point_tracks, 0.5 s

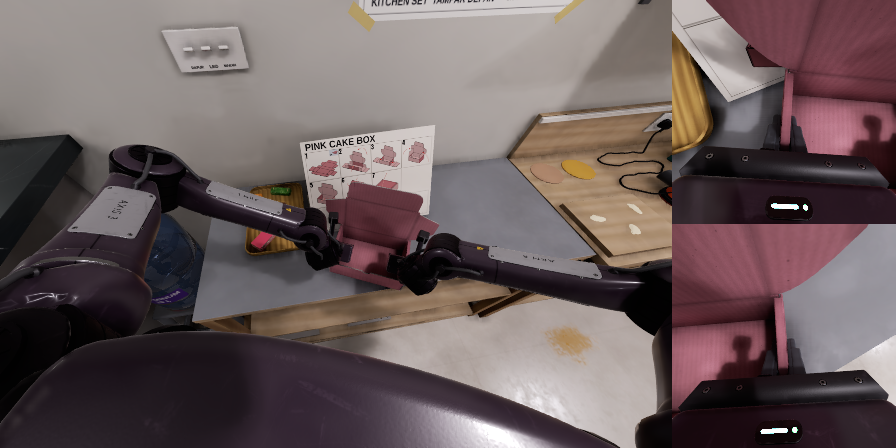R 207 118 692, 16 4 99, 96 22 -16, 9. L 5 71 724, 16 2 99, 96 22 -16, 9. Base. Head 13 54. Camera 656, 0 -58 -81
0: (409.3, 267.7, 0.574)
1: (397.9, 260.5, 0.694)
2: (407.6, 262.9, 0.690)
10: (329.7, 248.8, 0.606)
11: (341.0, 246.3, 0.722)
12: (332.2, 244.1, 0.727)
base: (0.000, 0.000, 0.000)
head: (0.220, 0.949)

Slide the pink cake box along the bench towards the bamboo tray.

0: (409.3, 268.0, 0.575)
1: (398.0, 260.8, 0.696)
2: (407.4, 263.1, 0.691)
10: (329.9, 248.8, 0.606)
11: (341.0, 246.2, 0.722)
12: (332.6, 244.0, 0.727)
base: (-0.008, 0.039, -0.023)
